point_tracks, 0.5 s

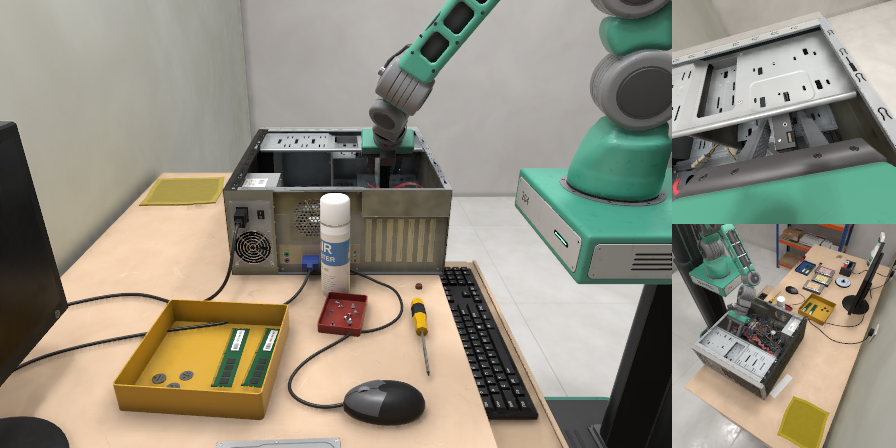R 113 -134 1189, 1 34 94, 100 0 -1, 48. Camera 497, -1 -90 -43
0: (386.1, 142.4, 1.076)
1: (367.7, 167.1, 1.190)
2: (396.1, 167.1, 1.189)

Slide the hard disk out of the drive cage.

0: (386.1, 142.6, 1.076)
1: (377.1, 167.3, 1.189)
2: (386.7, 167.3, 1.189)
